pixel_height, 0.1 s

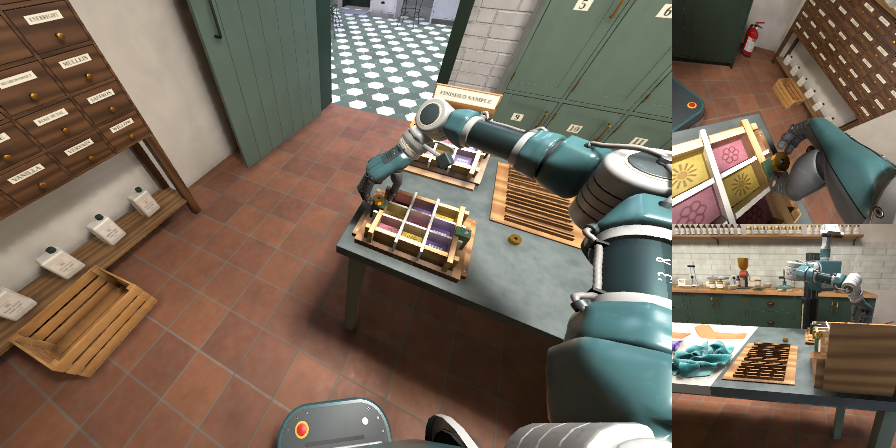R 112 463 462, 1 100 -1, -99 1 -15, 39, tips 15 20 125, 24 73 125, 7 73 126, -10 40 66, -21 39 59. Base. Camera 555, 0 78 63, 100 0 0

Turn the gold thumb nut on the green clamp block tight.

R378197091499441500499t500499500i500500500m500500500r500500499l500500500 B500500500
